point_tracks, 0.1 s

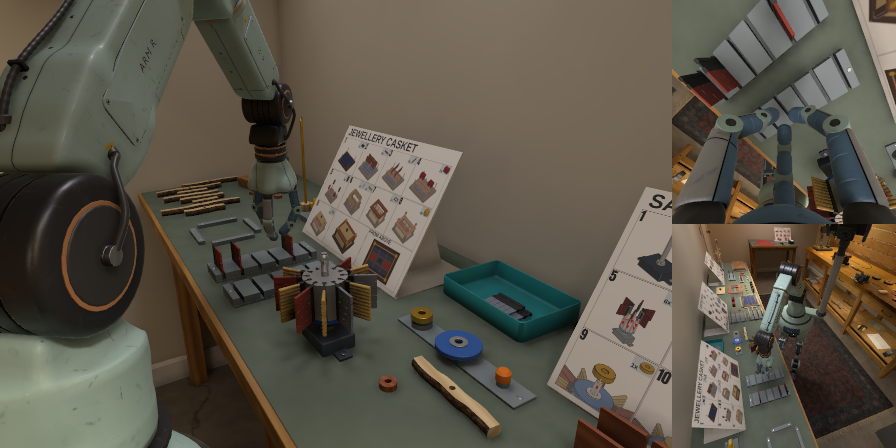R -121 13 965, 0 91 42, 79 26 -56, 14, tips 0 -15 147, 13 7 146, -12 8 147. Base. Camera 455, -3 -94 -34
0: (271.0, 172.4, 0.915)
1: (268.4, 227.1, 0.975)
2: (280.5, 231.6, 0.956)
3: (0.000, -0.015, 0.147)
4: (0.013, 0.007, 0.146)
5: (-0.012, 0.008, 0.147)
base: (0.000, 0.000, 0.000)

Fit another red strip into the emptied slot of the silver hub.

0: (243.7, 174.2, 0.948)
1: (242.6, 228.6, 1.002)
2: (254.6, 232.1, 0.985)
4: (0.013, 0.008, 0.146)
5: (-0.013, 0.008, 0.147)
